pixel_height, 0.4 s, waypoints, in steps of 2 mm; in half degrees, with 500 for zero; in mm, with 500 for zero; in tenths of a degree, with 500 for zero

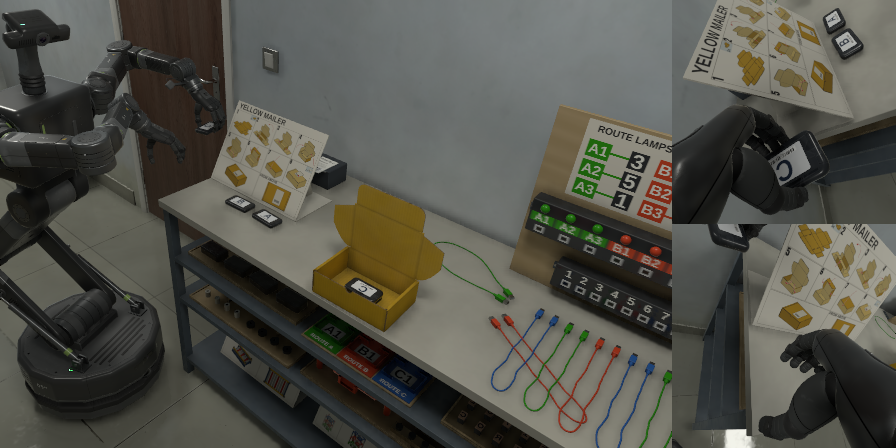R -520 827 1623, 1 100 0, 94 -1 35, 71, tips 15 4 124, 21 89 125, 4 90 125, -12 90 122, -27 92 108. L -422 806 1860, 1 100 0, -91 1 41, 52, tips 16 -9 125, 20 -76 125, 4 -77 125, -13 -76 121, -28 -72 109. Base. Camera 1805, 4 54 84, 100 -7 0

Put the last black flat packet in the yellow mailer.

R165158489500500500499t500500500i500500500m500500500r500500500l500500500 L197127506499491500485t500472496i501514498m500508498r500504499l500500500 B500500500
